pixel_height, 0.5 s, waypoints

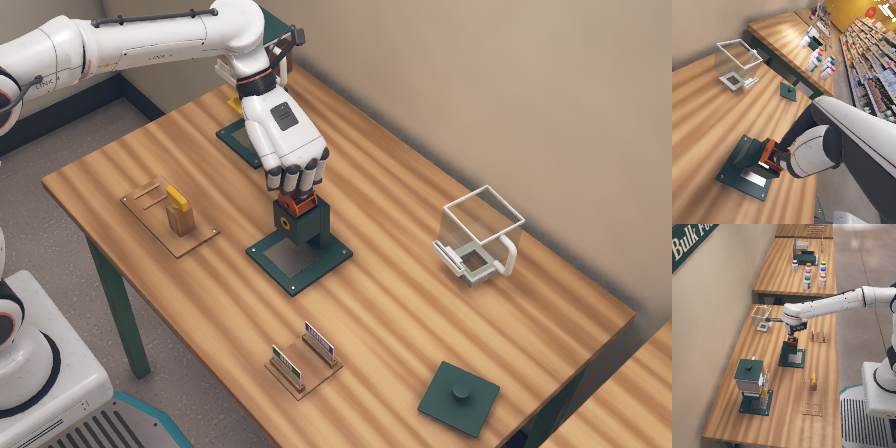R -52 987 946, -4 100 3, 64 5 -76, 0, tips 21 56 176, 23 76 178, 9 64 89, -15 61 79, -31 60 72. Base. Camera 1169, 1 75 66, 100 -1 0

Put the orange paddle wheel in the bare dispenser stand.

R297192169t501507498i501491497m500499500r500501500l501500500 B500500500
